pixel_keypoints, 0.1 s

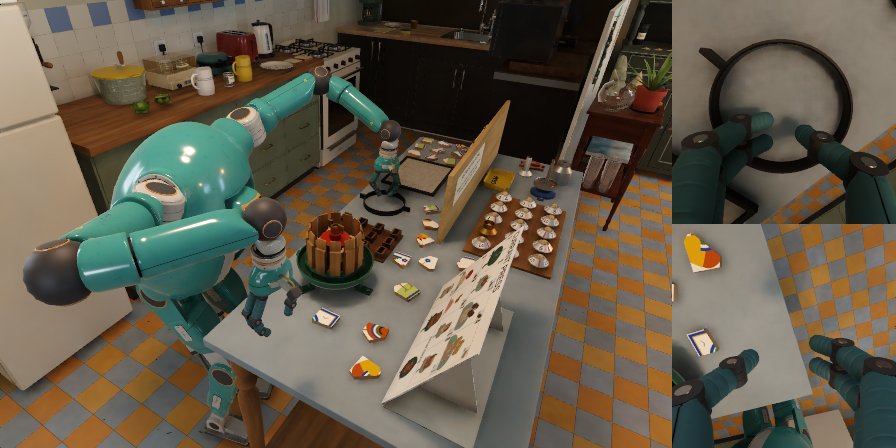R -119 186 821, -1 83 56, -71 39 -59, 45, tips 0 -32 145, 12 31 147, -12 31 147. L 176 -116 1512, -2 82 57, -99 8 -15, 19, tips 0 19 145, 12 -17 146, -12 -18 146. Base. Camera 803, 1 -82 -57

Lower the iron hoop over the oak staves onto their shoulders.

R434570500451627498427651502t500501500i500500500m500500500 L550409503543454504551452502t500500500i500501500m500500500 B500500500
